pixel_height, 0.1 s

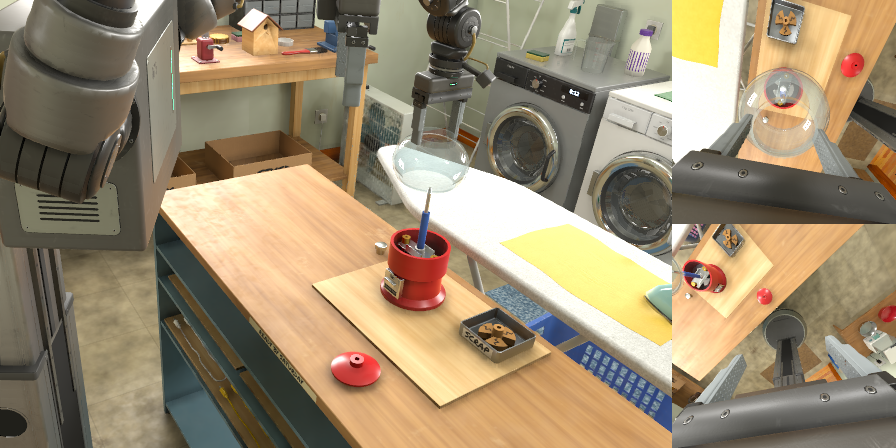R 36 249 824, 0 100 0, 7 0 -100, 110. L 230 449 1191, 0 100 0, -83 0 -56, 84. Base. Camera 828, 4 49 87, 100 -8 0

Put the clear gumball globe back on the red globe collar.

R346080579 L435134377500500500495 B500500500
